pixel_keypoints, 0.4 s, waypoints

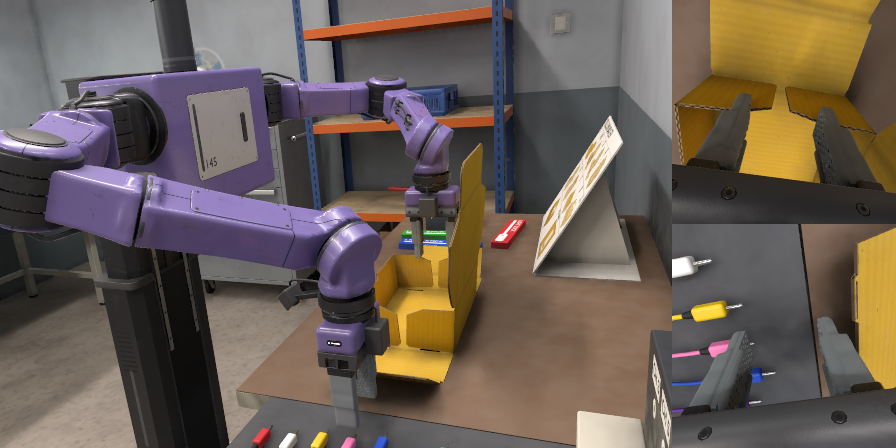R 27 226 709, 9 96 27, 38 -29 88, 55. L 192 51 1073, 10 96 26, 92 1 -39, 53. Base. Camera 443, -9 -96 -27

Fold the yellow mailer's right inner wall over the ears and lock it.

R511622491516766527535705517 L594456503618548503577545504 B500500500
